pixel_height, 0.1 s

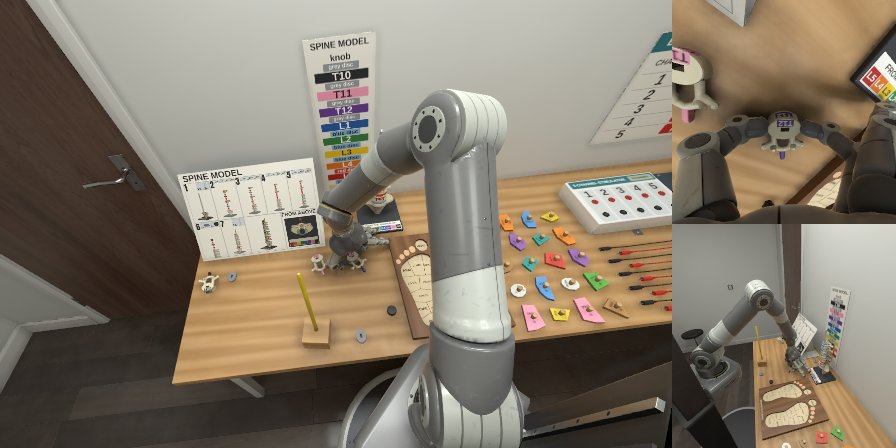R -13 848 544, 11 99 8, 80 -14 58, 37, tips 0 -30 158, 30 119 162, 0 30 161, -30 119 162. Base. Camera 858, -6 77 63, 100 8 0

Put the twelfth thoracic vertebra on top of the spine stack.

R352257010500500500485t500507497i500493506m500489496r500492506 B500500500
